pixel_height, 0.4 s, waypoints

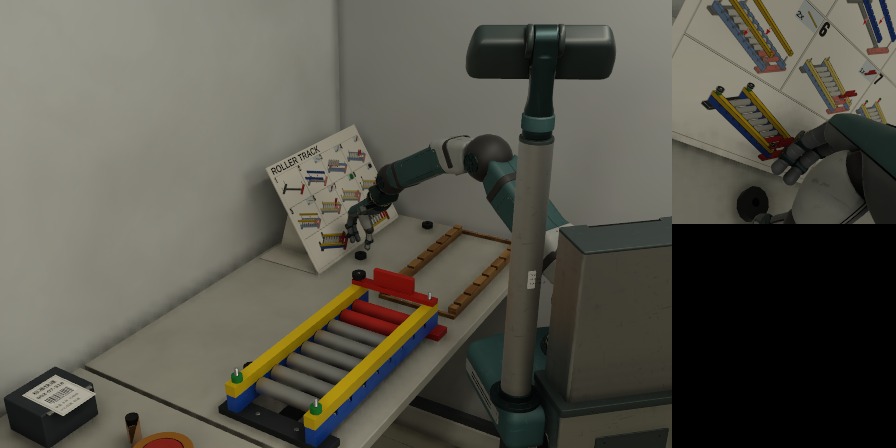R 45 904 1885, 0 100 0, -54 0 84, 40, tips 15 20 124, 24 74 125, 6 75 125. Base. Camera 955, -1 41 91, 100 2 0

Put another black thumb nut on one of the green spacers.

R360252017500500500501t500499500i500501500m500500500 B500500500
